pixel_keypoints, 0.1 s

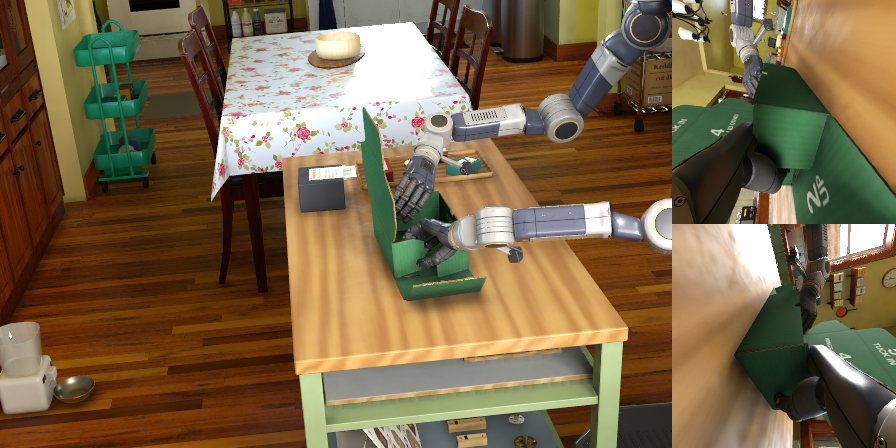R 152 -20 2064, -55 83 9, 11 18 -98, 14, tips 14 36 124, 21 64 125, 4 66 126, -13 69 122, -28 73 109. L 167 83 1859, -60 67 43, 10 60 -79, 0, tips 20 -54 115, 22 -66 125, 4 -70 125, -12 -71 122, -28 -73 109. Base. Camera 866, -7 -91 -40

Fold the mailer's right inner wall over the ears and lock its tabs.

R595420500564483503567489497t501492500i500506500m500504499r500502500l500502500 L619504501581567501580558501t501497499i500508498m500500500r500500500l500500500 B500500500
